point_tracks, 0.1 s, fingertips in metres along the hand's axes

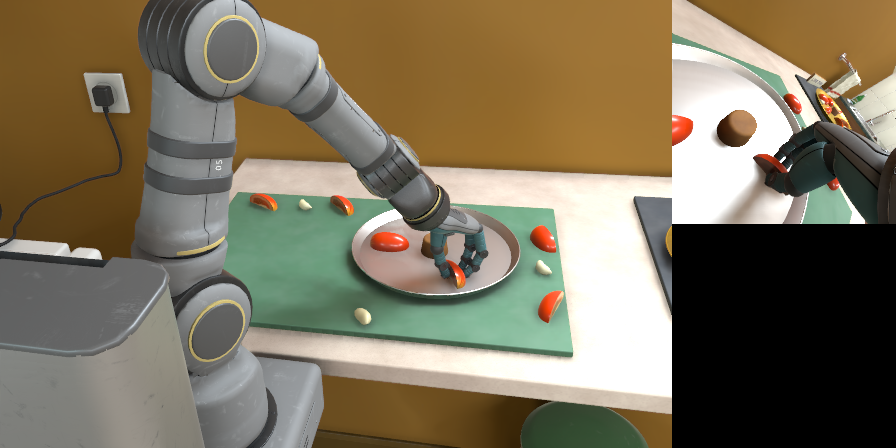R 171 63 951, 6 86 51, 95 -21 24, 15, tips 13 24 105, 18 52 106, 3 52 106. Base. Camera 1461, -5 -86 -51
0: (457.6, 192.9, 0.890)
1: (443.4, 269.8, 0.947)
2: (465.7, 264.3, 0.955)
3 thumb: (0.013, 0.024, 0.105)
4 index: (0.018, 0.052, 0.106)
5 middle: (0.003, 0.052, 0.106)
base: (0.000, 0.000, 0.000)

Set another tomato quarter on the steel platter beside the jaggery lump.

0: (457.6, 193.4, 0.890)
1: (442.5, 270.4, 0.947)
2: (466.5, 264.5, 0.956)
3 thumb: (0.013, 0.023, 0.105)
4 index: (0.018, 0.053, 0.105)
5 middle: (0.003, 0.054, 0.106)
